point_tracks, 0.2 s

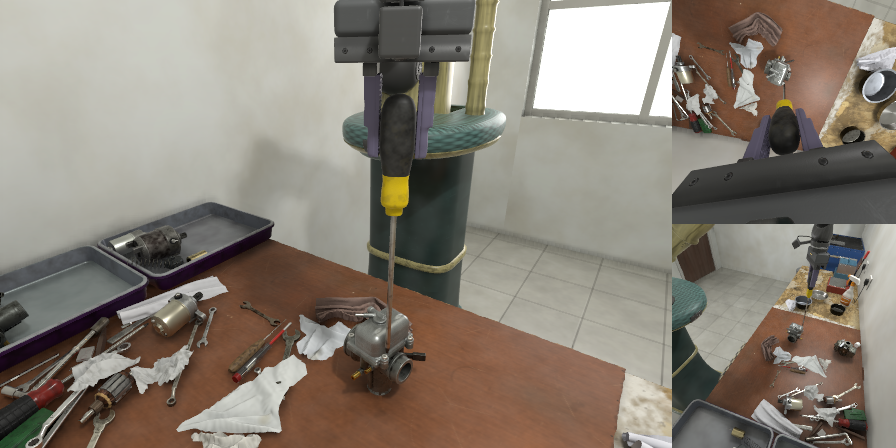R 59 -77 382, 2 91 42, 98 6 -18, 33. Camera 437, -3 -91 -41
0: (402.9, -0.8, 0.332)
1: (368.7, 141.6, 0.387)
2: (424.7, 143.1, 0.377)

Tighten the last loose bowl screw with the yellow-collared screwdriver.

0: (400.9, 3.9, 0.333)
1: (371.2, 144.9, 0.388)
2: (416.6, 146.8, 0.380)
